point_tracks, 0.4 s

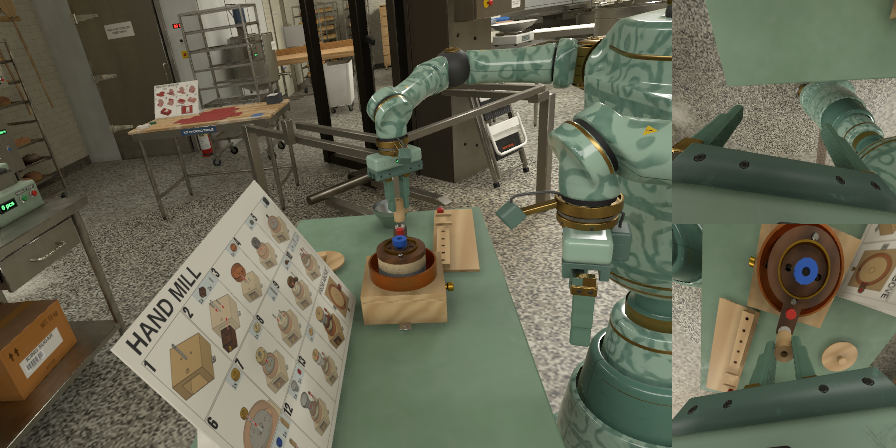R 139 -45 1032, 14 90 41, -91 28 -30, 22. L 307 104 586, 14 90 41, 40 -43 81, 108. Base. Camera 598, -14 -90 -41
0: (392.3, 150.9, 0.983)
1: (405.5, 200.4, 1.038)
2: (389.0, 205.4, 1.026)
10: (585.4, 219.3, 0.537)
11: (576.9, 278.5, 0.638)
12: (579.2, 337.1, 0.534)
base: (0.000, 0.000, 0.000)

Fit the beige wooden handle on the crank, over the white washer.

0: (393.5, 158.1, 0.990)
1: (404.4, 207.5, 1.044)
2: (391.9, 211.4, 1.034)
10: (585.7, 219.3, 0.537)
11: (577.0, 278.5, 0.637)
12: (579.4, 337.1, 0.534)
